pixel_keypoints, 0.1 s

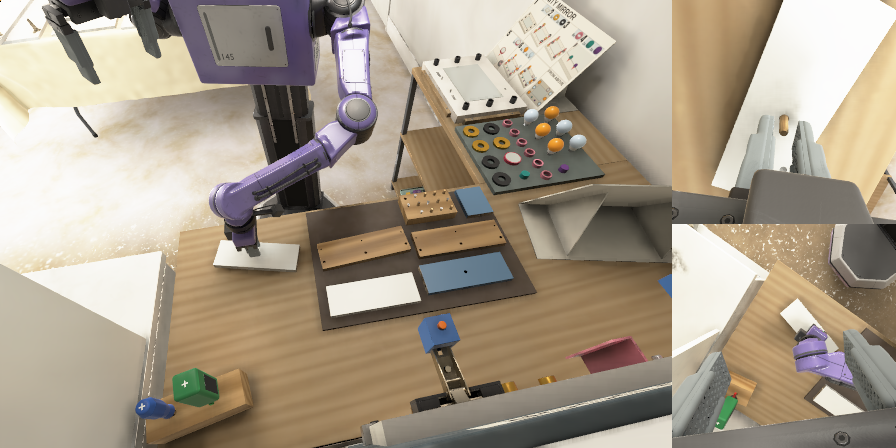R -328 -252 489, -16 53 83, 57 -64 52, 94. L -221 66 863, 2 56 83, -17 -82 55, 18. Base. Camera 799, -2 -56 -83

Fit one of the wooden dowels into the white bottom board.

R248126500 L406504489 B500500500
